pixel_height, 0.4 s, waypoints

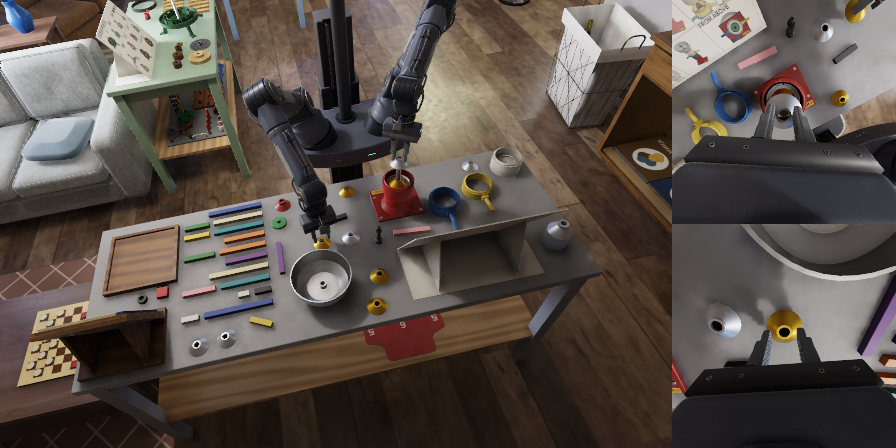R -142 1111 822, 0 100 0, -93 0 -37, 36. L 126 913 977, -8 98 -19, -92 0 40, 26. Base. Camera 1151, -6 78 62, 100 8 0

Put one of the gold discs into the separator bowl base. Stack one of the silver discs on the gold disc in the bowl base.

R321238029500500500500 L398164202500500500475 B500500500
